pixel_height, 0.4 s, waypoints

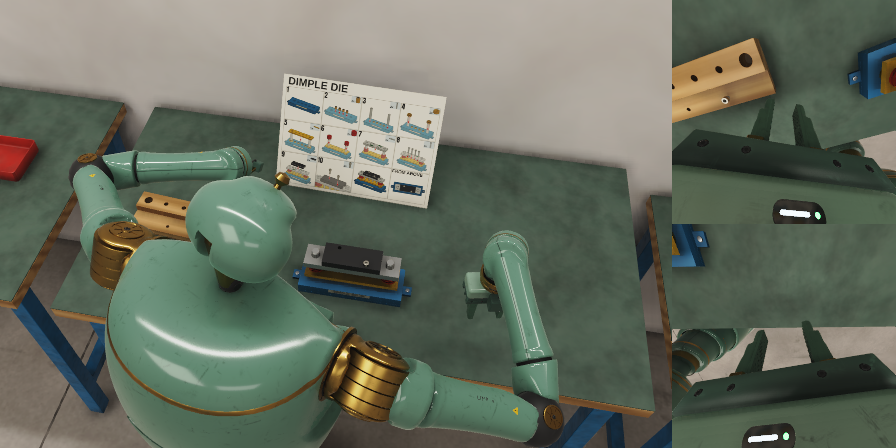R 314 1181 677, 0 100 0, 100 0 3, 49. L -223 1233 945, 0 100 0, 70 -1 -71, 27. Base. Camera 1352, 0 79 61, 100 0 0

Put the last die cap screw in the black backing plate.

R484311171 L201222074501443500500 B500500500
